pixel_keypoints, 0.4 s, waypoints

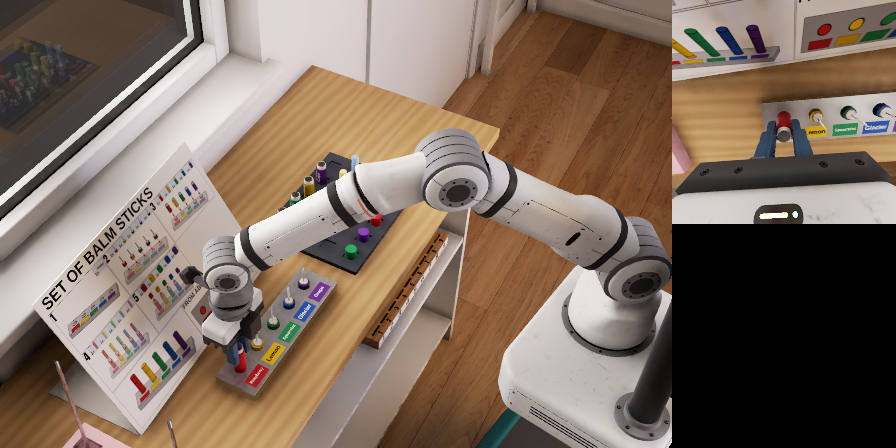R -167 218 1573, 0 70 71, 49 -62 61, 21. Camera 2148, 0 -70 -72

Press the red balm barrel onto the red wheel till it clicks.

R397626503399698507406686499
